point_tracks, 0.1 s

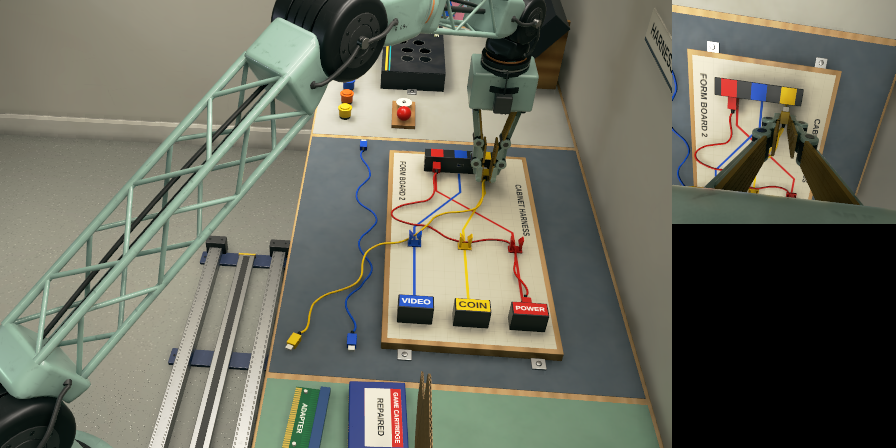R 310 -114 1556, -1 76 65, 100 6 -6, 14. Base. Camera 978, 1 -76 -65
0: (494.2, 118.3, 1.478)
1: (477.1, 167.4, 1.557)
2: (494.0, 168.4, 1.555)
base: (0.000, 0.000, 0.000)

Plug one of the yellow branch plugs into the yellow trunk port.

0: (493.9, 116.2, 1.484)
1: (480.4, 165.4, 1.562)
2: (490.2, 166.0, 1.561)
base: (0.000, 0.000, 0.001)
